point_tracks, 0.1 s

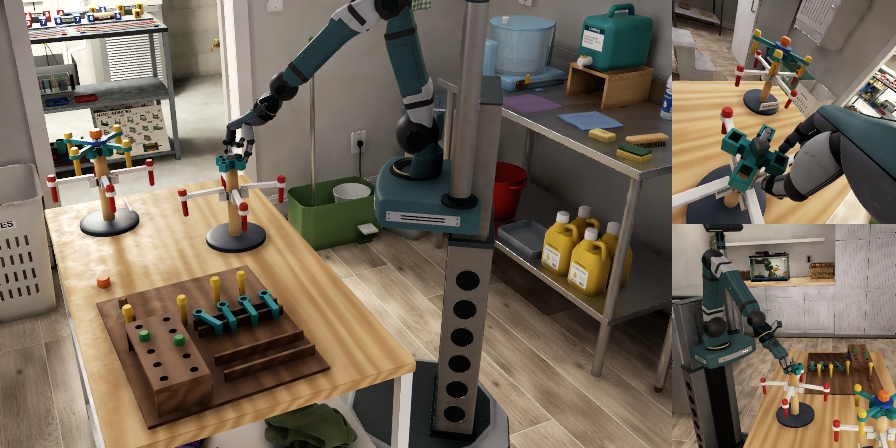R -269 -185 1971, -14 96 23, -86 -23 46, 21, tips 15 22 124, 15 72 126, 6 43 73. Base. Camera 978, 0 -89 -46
0: (241.2, 111.4, 1.944)
1: (242.4, 156.8, 1.962)
2: (230.4, 153.9, 1.981)
3: (0.015, 0.022, 0.124)
4: (0.015, 0.072, 0.126)
5: (0.006, 0.043, 0.073)
base: (0.000, 0.000, 0.000)

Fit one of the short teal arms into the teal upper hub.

0: (241.1, 109.8, 1.942)
1: (242.2, 155.2, 1.960)
2: (230.3, 152.4, 1.978)
5: (0.006, 0.043, 0.074)
